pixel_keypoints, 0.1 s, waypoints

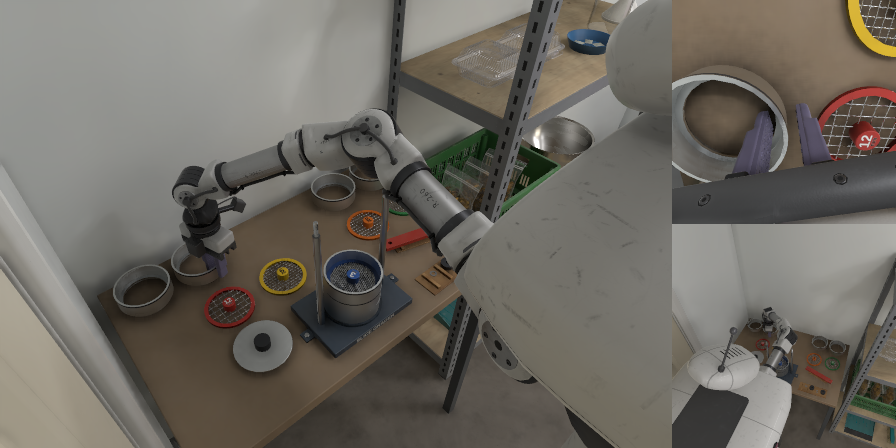R -263 97 1042, 2 74 67, 84 35 -42, 24. Base. Camera 809, -2 -73 -68

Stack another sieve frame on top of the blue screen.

R369505499377561495384567505 B500500500
